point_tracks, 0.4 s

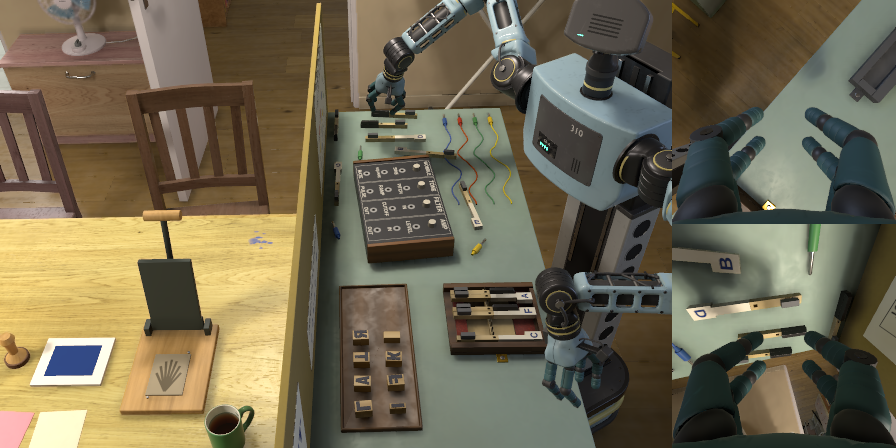R 144 -359 2083, -13 49 86, -98 -17 -5, 42, tips 19 -29 131, 19 29 131, -19 29 131, -19 -29 131. L 458 312 1314, 31 87 39, -77 47 -44, 42, tips 19 29 130, 19 -29 131, -19 -29 131, -19 29 131. Base. Camera 1264, -4 -74 -67
0: (390.6, 77.3, 1.979)
1: (392.8, 105.8, 2.084)
2: (372.6, 102.0, 2.081)
3: (0.019, -0.029, 0.131)
4: (0.019, 0.029, 0.131)
5: (-0.019, 0.029, 0.131)
6: (-0.019, -0.029, 0.131)
10: (565.1, 336.1, 1.267)
11: (566.2, 396.5, 1.300)
12: (586.2, 377.8, 1.327)
13: (0.019, 0.029, 0.130)
14: (0.019, -0.029, 0.131)
15: (-0.019, -0.029, 0.131)
16: (-0.019, 0.029, 0.131)
base: (0.000, 0.000, 0.000)

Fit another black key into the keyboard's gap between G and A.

0: (406.0, 74.4, 2.081)
1: (414.6, 97.7, 2.187)
2: (395.0, 96.3, 2.194)
4: (0.019, 0.029, 0.132)
5: (-0.019, 0.029, 0.132)
6: (-0.019, -0.029, 0.132)
10: (565.1, 336.2, 1.267)
11: (566.1, 396.6, 1.300)
12: (586.3, 377.8, 1.327)
15: (-0.019, -0.030, 0.131)
